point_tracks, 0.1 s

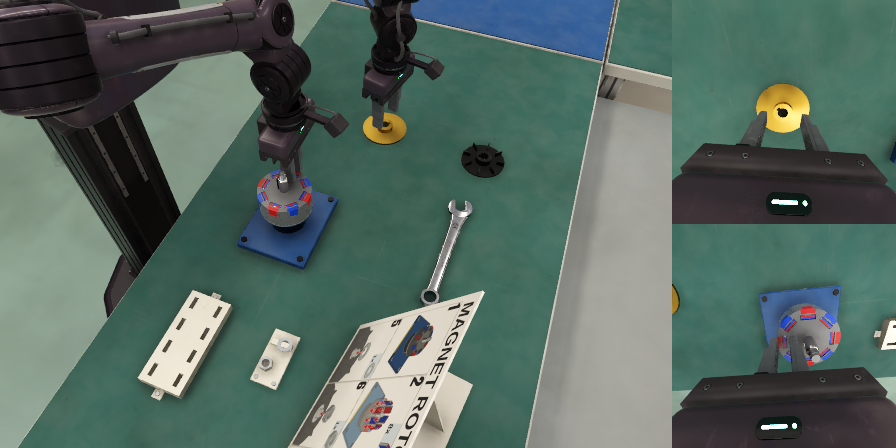R -74 -92 915, 1 57 82, -38 76 -52, 15. L 100 -222 1085, 1 57 82, -57 68 -46, 48. Base. Camera 812, -1 -57 -82
0: (285.5, 117.3, 0.816)
1: (296.0, 161.6, 0.924)
2: (287.1, 176.4, 0.906)
10: (388.7, 64.1, 0.987)
11: (375.6, 122.7, 1.069)
12: (393.6, 102.9, 1.101)
base: (0.000, 0.000, 0.000)

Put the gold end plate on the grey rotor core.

0: (284.3, 111.1, 0.806)
1: (295.1, 156.7, 0.914)
2: (286.1, 171.6, 0.895)
10: (388.6, 67.1, 0.993)
11: (376.5, 125.6, 1.075)
12: (392.3, 104.9, 1.108)
